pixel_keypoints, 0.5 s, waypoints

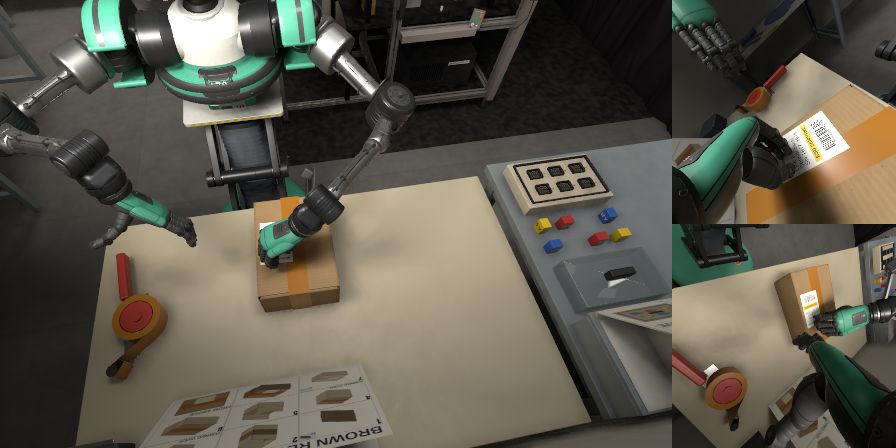R -381 45 747, -27 87 42, 78 -6 62, 96, tips 15 -36 106, 21 130 107, 4 131 108, -13 130 104, -31 125 84. L -129 63 882, 0 51 86, 99 -13 8, 12, tips 15 -33 125, 21 -60 125, 4 -61 126, -12 -61 122, -27 -63 109. Base. Camera 1711, 0 -51 -86

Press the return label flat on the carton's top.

R313452500t500500501i500499501m500500500r500499501l500500500 L438501507450539505440540506t500501501i500500500r500500500l500500500 B499500500
